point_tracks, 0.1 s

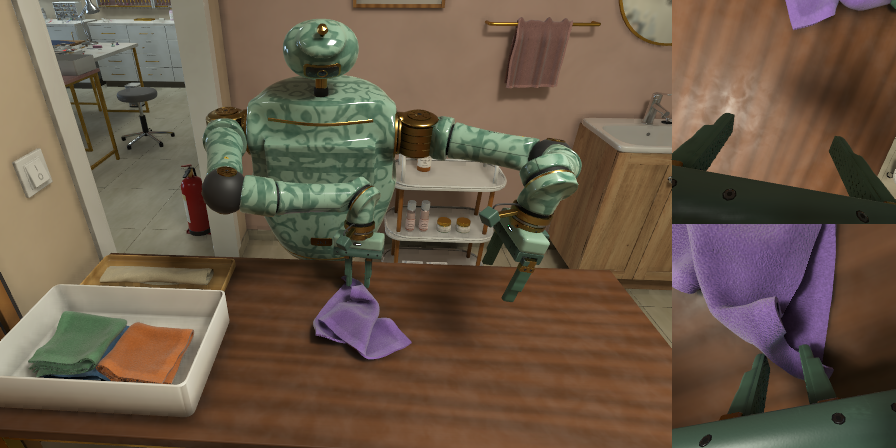R 53 136 1041, 0 93 36, -97 -9 21, 32. L 313 100 838, -20 83 51, -4 -53 85, 100. Base. Camera 686, 0 -86 -51
0: (358.3, 233.6, 0.998)
1: (367.9, 281.4, 1.036)
2: (346.4, 278.9, 1.046)
10: (524.5, 222.9, 0.777)
11: (487.4, 256.4, 0.889)
12: (509.7, 296.1, 0.788)
base: (0.000, 0.000, 0.000)

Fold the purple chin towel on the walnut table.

0: (358.1, 230.8, 0.993)
1: (368.7, 278.8, 1.032)
2: (345.4, 276.4, 1.042)
10: (524.7, 222.9, 0.777)
11: (487.5, 256.4, 0.889)
12: (509.8, 296.1, 0.788)
